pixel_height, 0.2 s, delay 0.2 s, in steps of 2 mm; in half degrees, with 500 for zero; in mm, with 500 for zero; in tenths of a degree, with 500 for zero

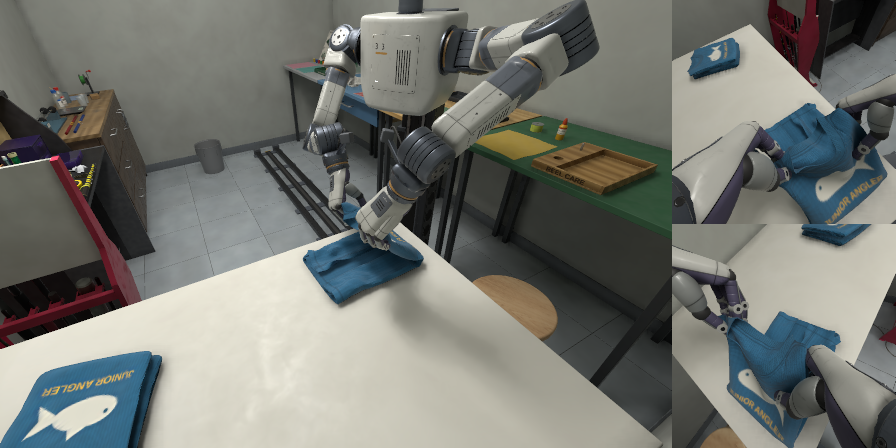R 56 466 677, 73 66 -20, -59 46 -66, 2, tips 15 39 124, 21 55 125, 4 56 125, -12 50 122, -28 52 110. L 74 425 558, 19 89 41, 90 -32 29, 0, tips 9 -39 125, 17 -51 126, 4 -54 127, -13 -47 122, -28 -49 109. Base. Camera 1362, -3 58 81, 100 5 0

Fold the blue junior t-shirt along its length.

R376218448500495500498t503519492i499488495m500495498r500500500l500500500 L393233468500494500500t509474490i502516494m500510495r500500500l500500500 B500500473
